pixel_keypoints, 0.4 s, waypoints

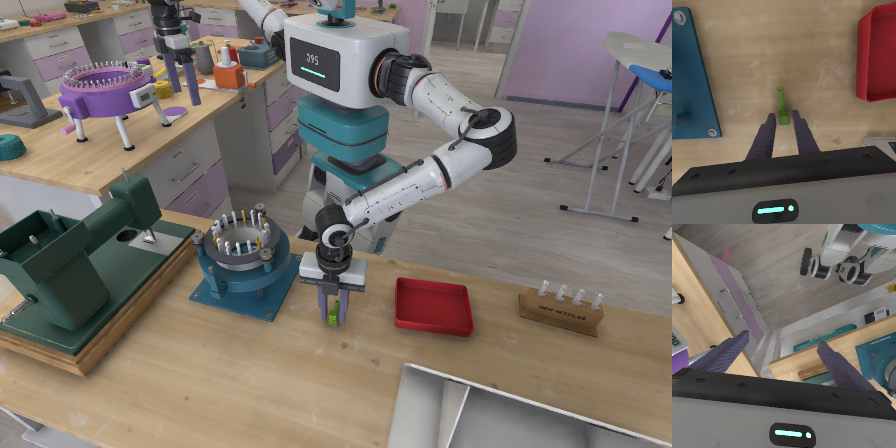R -453 -391 1056, -1 77 64, 66 49 -57, 128. L -6 203 783, -1 77 64, 98 13 -13, 30. Base. Camera 685, 2 -77 -64

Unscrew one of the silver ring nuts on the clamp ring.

R339241500 L497577496507634496486629496 B500500500
